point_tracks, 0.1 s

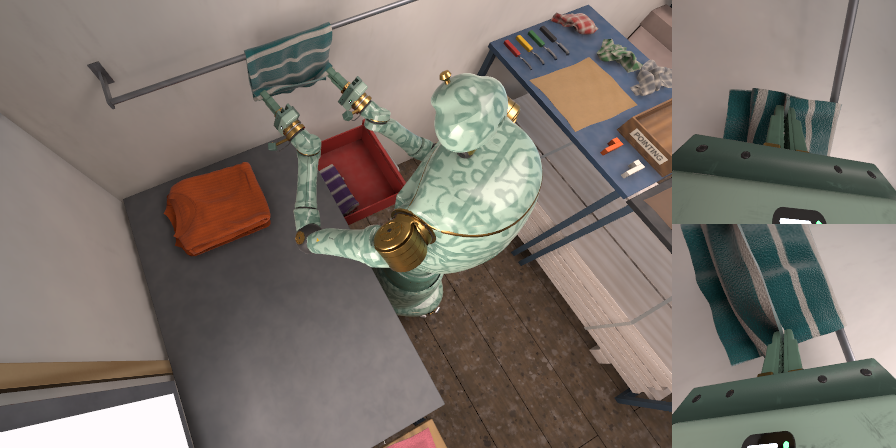R -18 -481 1068, -74 -66 -15, 31 -13 -94, 3. L -221 -396 1039, -65 -75 -12, 27 -8 -96, 3. Base. Camera 1996, 1 -37 -93
0: (356.8, 98.7, 1.086)
1: (328.3, 73.6, 1.078)
2: (330.5, 69.6, 1.057)
10: (289.4, 125.5, 1.053)
11: (263.9, 93.2, 1.028)
12: (263.4, 96.6, 1.051)
base: (0.000, 0.000, 0.000)

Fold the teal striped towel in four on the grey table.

0: (361.8, 88.5, 1.048)
1: (329.2, 67.5, 1.046)
2: (330.9, 62.8, 1.026)
10: (289.6, 117.9, 1.010)
11: (262.1, 86.2, 0.996)
12: (262.1, 90.2, 1.017)
